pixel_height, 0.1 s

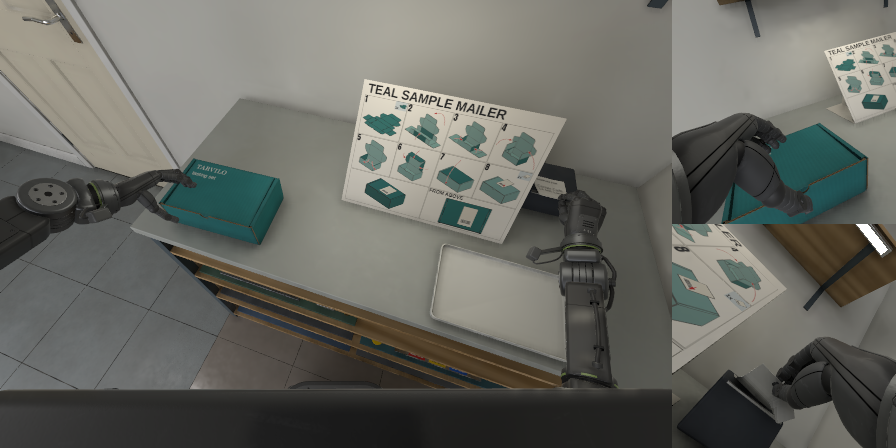R 517 537 404, 27 53 80, 17 -85 51, 0, tips 13 38 103, 18 45 106, 3 46 105, -10 39 102, -23 42 91. L -321 492 372, 54 84 7, -27 26 -93, 68, tips 12 1 104, 18 -80 105, 3 -80 105, -10 -80 103, -23 -81 89. Base. Head 0 57. Camera 647, 0 84 54, 100 0 0

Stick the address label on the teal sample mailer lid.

R574198147503500499500t501511496i499491496m500497498r500500500l500500500 L181200154500500500501t500500500i500500500m500500500r500501500l500500500 B500500500
